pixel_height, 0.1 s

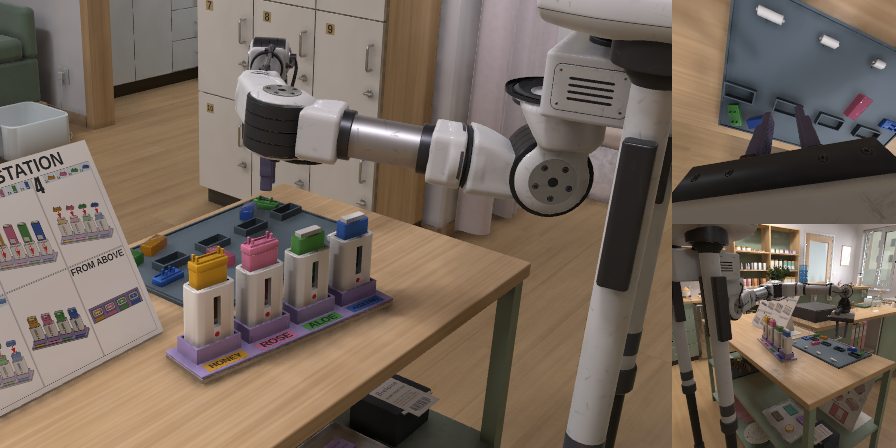R -95 594 1584, 0 100 -1, -7 -1 -100, 30. Base. Camera 702, 2 39 92, 100 -5 0

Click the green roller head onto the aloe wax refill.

R267178088501515501500 B500500500
